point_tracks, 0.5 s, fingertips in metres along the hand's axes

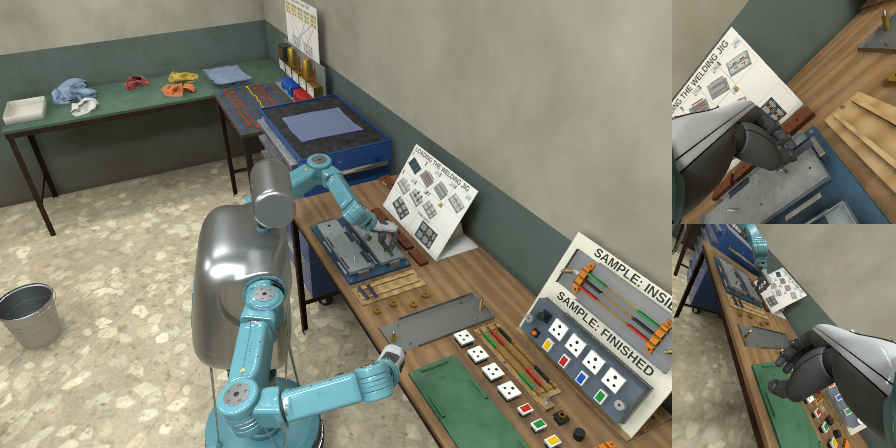R 137 367 1223, 15 65 74, 42 -72 55, 22, tips 15 29 124, 22 65 125, 4 65 125. L 193 85 1816, 15 78 61, -91 35 -23, 0, tips 15 -38 124, 22 -50 125, 4 -51 125. Base. Camera 1198, -4 -82 -57
0: (387.5, 350.6, 1.134)
1: (388.1, 381.0, 1.211)
2: (394.2, 365.9, 1.234)
3 thumb: (0.015, 0.029, 0.124)
4 index: (0.022, 0.065, 0.125)
5 middle: (0.004, 0.065, 0.125)
10: (385.5, 220.4, 1.743)
11: (385.9, 247.4, 1.814)
12: (390.8, 245.4, 1.818)
13 thumb: (0.015, -0.038, 0.124)
14 index: (0.022, -0.050, 0.125)
15 middle: (0.004, -0.051, 0.125)
base: (0.000, 0.000, 0.000)

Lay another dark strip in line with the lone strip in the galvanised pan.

0: (387.4, 350.5, 1.134)
1: (388.0, 381.0, 1.211)
2: (394.1, 365.7, 1.234)
4 index: (0.022, 0.066, 0.125)
10: (387.0, 218.3, 1.800)
11: (388.8, 244.0, 1.873)
12: (393.4, 241.8, 1.877)
13 thumb: (0.017, -0.051, 0.120)
14 index: (0.021, -0.044, 0.122)
15 middle: (0.004, -0.047, 0.123)
